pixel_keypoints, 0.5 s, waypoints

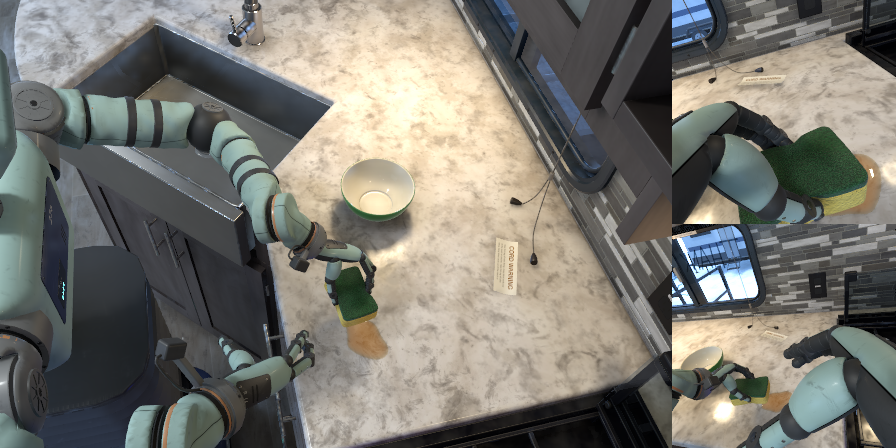R -89 146 759, -14 -31 94, 99 0 14, 81, tips 13 -10 103, 18 89 104, 3 90 105. L 31 119 1067, 19 88 42, -90 33 -27, 47, tips 12 -5 105, 18 -64 106, 4 -66 105. Camera 1010, 2 -59 -81

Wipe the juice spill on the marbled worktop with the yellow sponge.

R431756500387675500468671500 L546546506551640509574616510t500495500i500503500m500502500
